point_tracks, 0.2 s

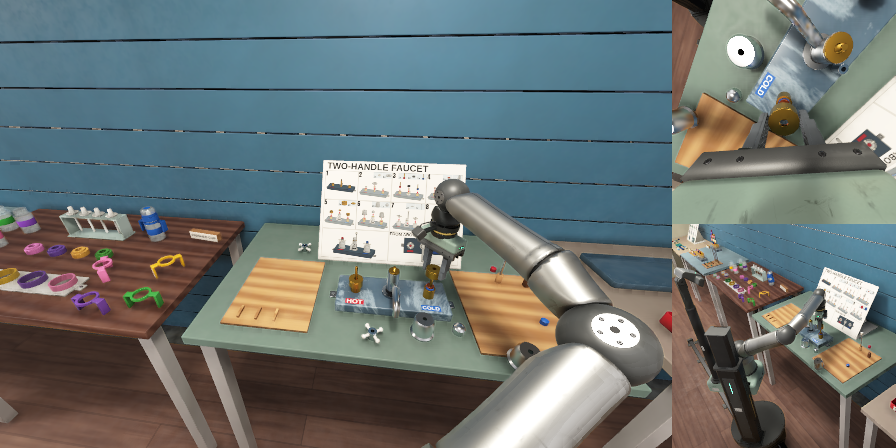R 271 128 731, -1 87 48, -55 -41 73, 42. Base. Camera 594, 0 -87 -49
0: (441.8, 231.9, 0.673)
1: (442.6, 275.5, 0.708)
2: (424.1, 263.3, 0.754)
base: (0.000, 0.000, 0.000)

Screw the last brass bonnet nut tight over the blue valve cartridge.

0: (440.5, 237.9, 0.681)
1: (440.8, 280.3, 0.718)
2: (423.5, 268.6, 0.761)
